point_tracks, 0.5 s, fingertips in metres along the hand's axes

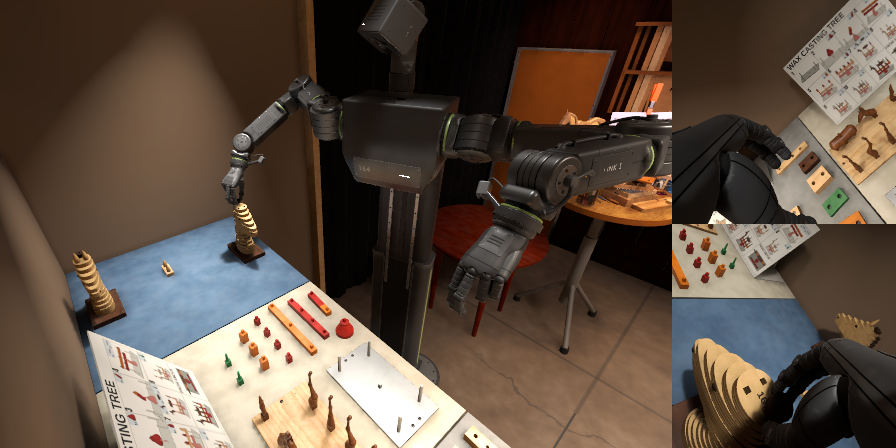R -359 -88 1269, 2 86 51, -40 48 -78, 23, tips 11 23 104, 20 58 106, 4 58 104, -9 35 48, -19 34 43. L 207 110 531, 2 86 51, 80 -32 52, 53, tips 12 -7 105, 20 -72 105, 5 -72 105, -8 -33 55, -18 -33 50. Base. Camera 789, -2 -86 -51
0: (231.4, 168.2, 1.208)
1: (240.7, 196.5, 1.286)
2: (233.4, 201.5, 1.252)
3 thumb: (0.011, 0.023, 0.104)
4 index: (0.020, 0.058, 0.106)
5 middle: (0.004, 0.058, 0.104)
6 ring: (-0.009, 0.035, 0.048)
7 little: (-0.019, 0.034, 0.043)
10: (486.0, 228.1, 0.470)
11: (483.7, 285.3, 0.550)
12: (455.4, 305.5, 0.512)
13 thumb: (0.012, -0.007, 0.105)
14 index: (0.020, -0.072, 0.105)
15 middle: (0.005, -0.072, 0.105)
16 ring: (-0.008, -0.033, 0.055)
17 little: (-0.018, -0.033, 0.050)
base: (0.000, 0.000, 0.000)

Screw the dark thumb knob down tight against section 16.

0: (230.2, 168.2, 1.207)
1: (232.0, 197.4, 1.280)
2: (239.5, 200.7, 1.255)
3 thumb: (0.011, 0.021, 0.104)
4 index: (0.020, 0.059, 0.105)
5 middle: (0.005, 0.057, 0.104)
6 ring: (-0.009, 0.035, 0.050)
7 little: (-0.018, 0.034, 0.044)
10: (484.3, 229.5, 0.469)
11: (482.3, 286.6, 0.548)
12: (454.0, 307.0, 0.511)
13 thumb: (0.012, -0.006, 0.105)
16 ring: (-0.008, -0.034, 0.056)
17 little: (-0.018, -0.033, 0.049)
